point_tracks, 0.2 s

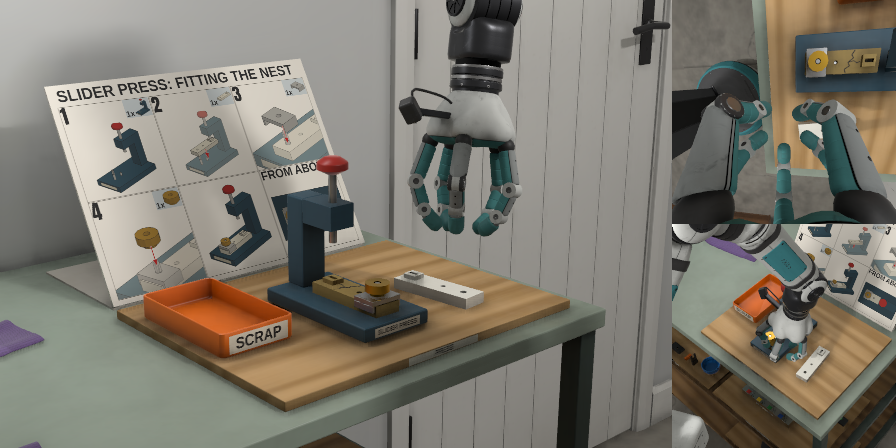R 146 -4 1238, -10 99 5, 27 -2 96, 48, tips 0 -37 146, 28 -9 147, 17 24 147, -17 24 147, -28 -9 147. Base. Camera 475, -1 -96 -28
0: (471.6, 116.5, 1.233)
1: (456.2, 220.3, 1.206)
2: (465.4, 219.3, 1.271)
3: (0.000, -0.037, 0.146)
4: (0.028, -0.009, 0.147)
5: (0.017, 0.024, 0.147)
6: (-0.017, 0.024, 0.147)
7: (-0.028, -0.009, 0.147)
base: (0.000, 0.000, 0.000)

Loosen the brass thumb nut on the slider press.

0: (455.9, 123.4, 1.216)
1: (442.6, 230.8, 1.207)
2: (456.6, 224.3, 1.261)
3: (0.000, -0.034, 0.145)
4: (0.022, -0.007, 0.145)
5: (0.013, 0.019, 0.145)
6: (-0.013, 0.019, 0.145)
7: (-0.022, -0.007, 0.145)
